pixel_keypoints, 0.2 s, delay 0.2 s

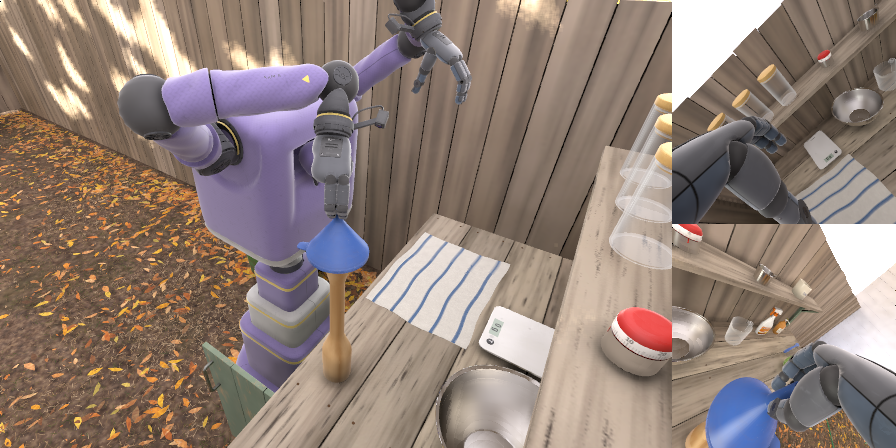R 4 -28 615, -2 82 57, -11 56 -82, 9, tips 17 26 106, 26 51 106, 7 51 106. L 219 -283 785, 0 81 58, -81 -34 47, 83, tips 17 11 104, 26 -92 107, 7 -92 107. Camera 1685, 0 -81 -58

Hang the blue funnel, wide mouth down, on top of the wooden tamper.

R502404536501493526499503539t501508498i500495498m500497499 L611209500
